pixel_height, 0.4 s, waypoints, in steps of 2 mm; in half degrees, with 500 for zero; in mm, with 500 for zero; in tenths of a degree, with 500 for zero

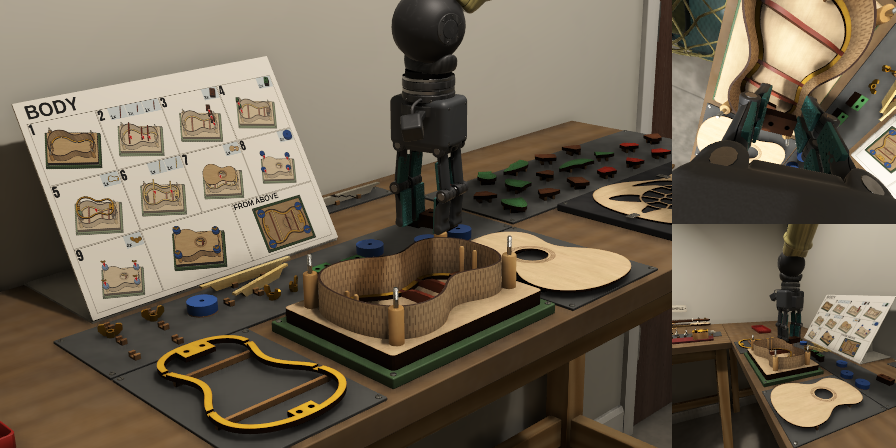R 100 426 1258, -1 100 -1, -80 0 60, 41. Base. Camera 1437, -1 33 94, 100 4 0

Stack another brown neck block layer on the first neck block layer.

R455225494501523499490 B500500500
